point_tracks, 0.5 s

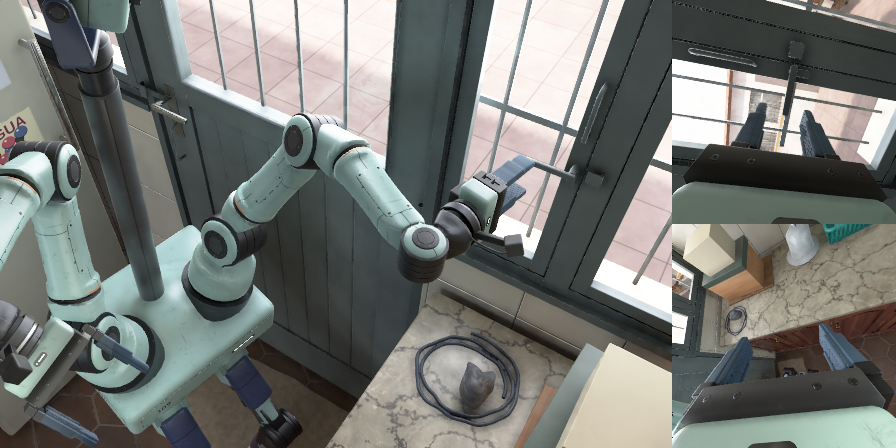R -286 226 819, 72 60 35, -51 80 -30, 94. L 284 -72 989, 73 -51 45, 1 67 74, 48. Camera 1947, -1 -67 -75
0: (29.3, 349.9, 0.776)
1: (139.3, 360.5, 0.836)
2: (84.2, 439.0, 0.801)
10: (468.2, 215.5, 0.935)
11: (512.9, 192.0, 1.014)
12: (522.0, 160.3, 0.964)

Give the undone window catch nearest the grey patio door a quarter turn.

0: (29.3, 349.9, 0.776)
1: (139.2, 360.5, 0.836)
2: (84.2, 439.0, 0.801)
10: (474.6, 210.7, 0.945)
11: (518.8, 186.3, 1.023)
12: (527.2, 157.6, 0.976)
